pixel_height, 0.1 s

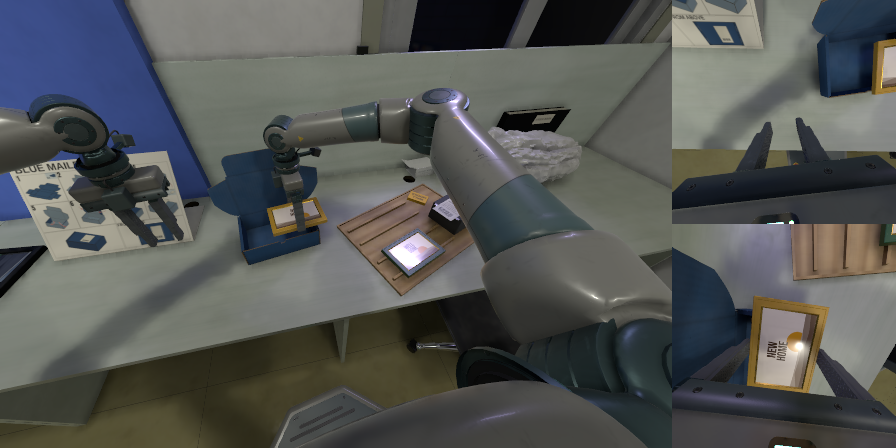R -127 496 523, 1 100 -1, 36 -1 -93, 120. L -396 398 340, 0 100 0, 93 0 36, 44. Base. Head -20 46. Camera 611, 0 72 69, 100 0 0

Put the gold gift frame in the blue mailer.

R276215113501500501495 L164236214 B500500500
